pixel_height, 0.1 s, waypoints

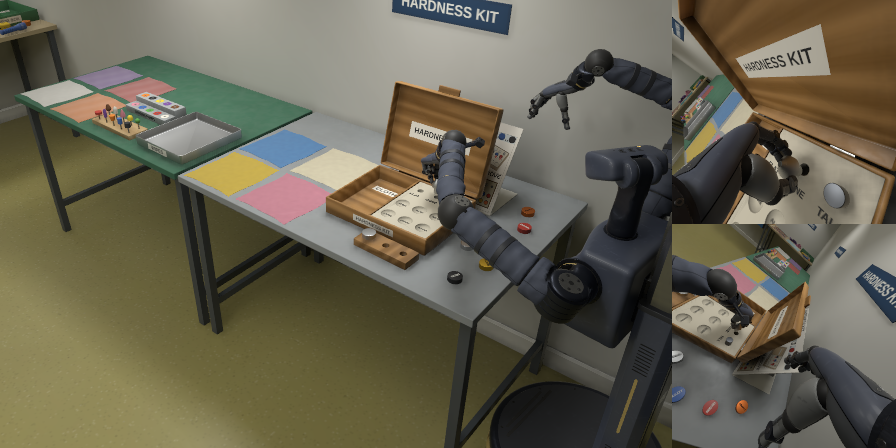R 625 763 1722, 0 100 0, -69 0 72, 96, tips 15 -12 123, 21 106 124, 4 106 125, -13 107 122, -28 104 102. L 322 1008 1786, 0 100 0, 32 0 -95, 26, tips 15 -26 124, 24 -67 125, 6 -67 125, -10 -43 56, -22 -42 51. Base. Camera 1123, -1 55 84, 100 1 0

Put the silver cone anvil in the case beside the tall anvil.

R548119360 L437183108501500500485t502478493i499510497m500511496r500500500l500500500 B500500500
